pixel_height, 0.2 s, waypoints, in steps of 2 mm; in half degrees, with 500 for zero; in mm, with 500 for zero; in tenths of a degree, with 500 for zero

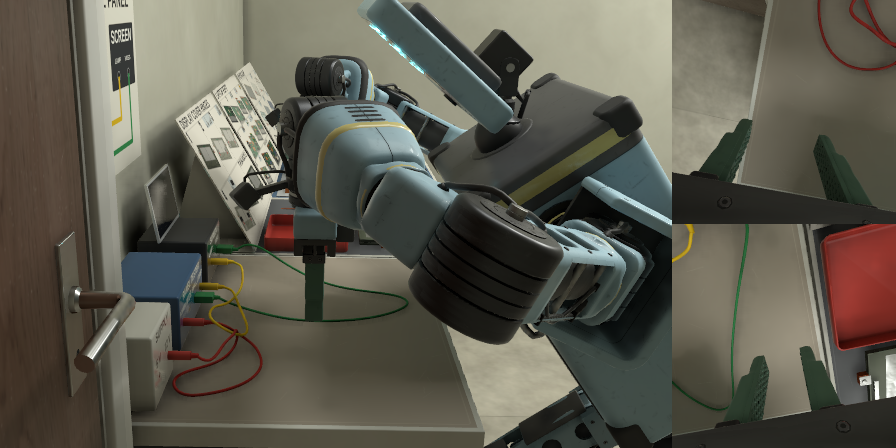R -26 341 1315, 0 100 0, -1 0 100, 32. L -17 346 817, 0 100 -1, -1 1 100, 61. Base. Camera 1289, 1 29 96, 100 -2 0

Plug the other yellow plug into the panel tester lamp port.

done
